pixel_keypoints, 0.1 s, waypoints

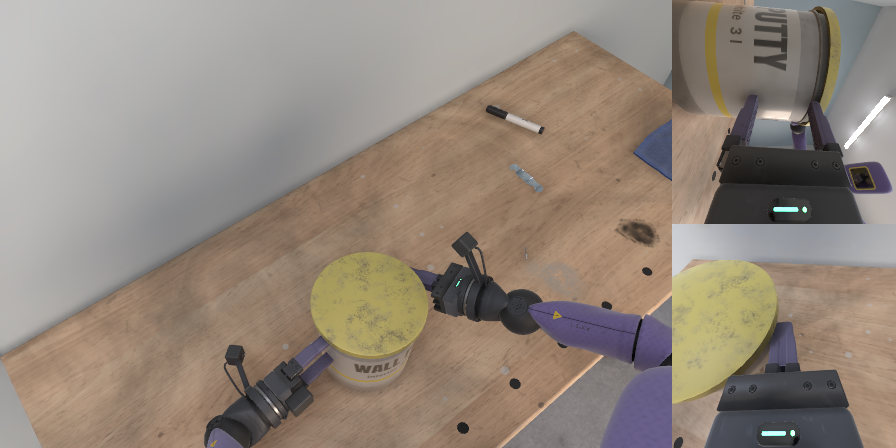R 121 82 951, -79 -23 56, 55 -66 51, 0. L -20 192 898, 73 -60 32, -7 -54 -84, 58. Camera 957, 0 -60 -80

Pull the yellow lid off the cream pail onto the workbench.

R646608501572582501577568501 L415781485477687501480704472
